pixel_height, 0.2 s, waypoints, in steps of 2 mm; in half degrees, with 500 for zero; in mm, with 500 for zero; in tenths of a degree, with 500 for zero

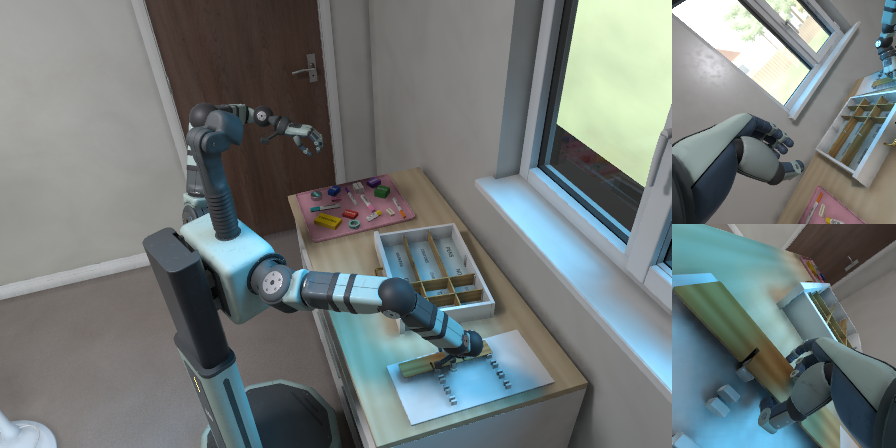R 205 1264 981, 0 100 0, -27 0 96, 37, tips 13 5 96, 13 73 96, 5 36 62, -8 34 55. L -150 873 1554, 42 90 -13, -88 44 17, 20, tips 13 -23 105, 18 -56 106, 4 -56 105, -10 -56 102. Base. Camera 2025, -5 60 79, 100 9 0

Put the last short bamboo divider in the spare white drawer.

R445359380500500500490t500506495i500494495m500500499r500500500 L313150576500500500501t500501500i500500500m500500500r500500500 B500500500
